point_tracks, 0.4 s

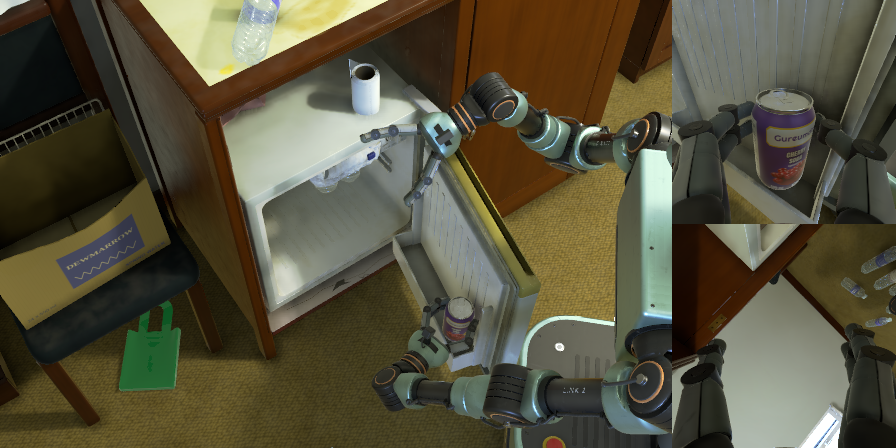R 103 -107 1552, -82 55 15, 57 77 27, 126, tips 0 -75 146, 12 74 147, -12 74 147. L 270 200 1787, 65 -60 46, 76 51 -41, 59, tips 0 37 145, 12 -38 146, -12 -39 146. Camera 1937, -5 -58 -82
0: (441.7, 131.2, 1.534)
1: (367.6, 136.4, 1.532)
2: (410.0, 197.0, 1.572)
3: (0.000, -0.075, 0.146)
4: (0.012, 0.074, 0.147)
5: (-0.012, 0.074, 0.147)
10: (425.1, 350.6, 1.731)
11: (472.7, 324.1, 1.771)
12: (443.3, 304.1, 1.803)
13: (0.000, 0.037, 0.145)
14: (0.012, -0.038, 0.146)
15: (-0.012, -0.039, 0.146)

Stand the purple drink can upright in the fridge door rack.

0: (441.3, 134.4, 1.541)
1: (367.5, 139.6, 1.539)
2: (409.8, 199.8, 1.579)
10: (424.7, 352.4, 1.738)
11: (469.4, 324.1, 1.781)
12: (445.6, 307.8, 1.807)
13: (0.000, 0.010, 0.138)
14: (0.012, -0.016, 0.142)
15: (-0.012, -0.017, 0.142)
